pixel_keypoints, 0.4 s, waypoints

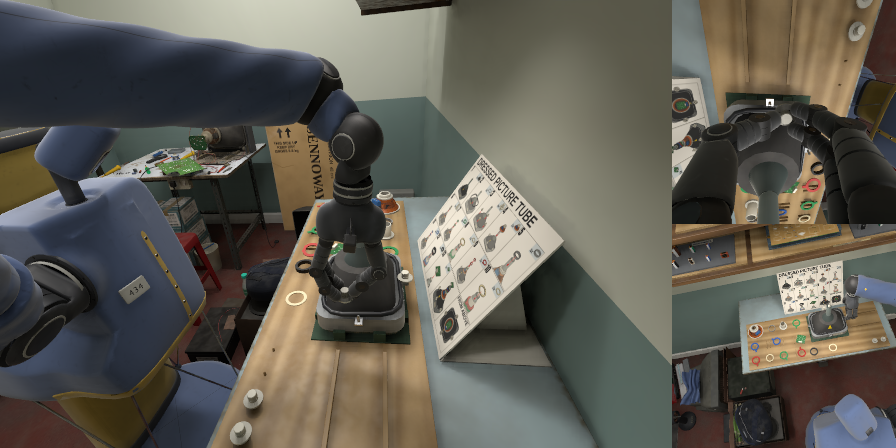R 19 114 570, -3 87 49, -99 -9 9, 9, tips 0 -15 175, 15 18 178, -15 16 178. Base. Camera 522, -8 -88 -48

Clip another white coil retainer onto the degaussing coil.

R526504513527589512517588511t500507497i500492498m500494498 B500500500
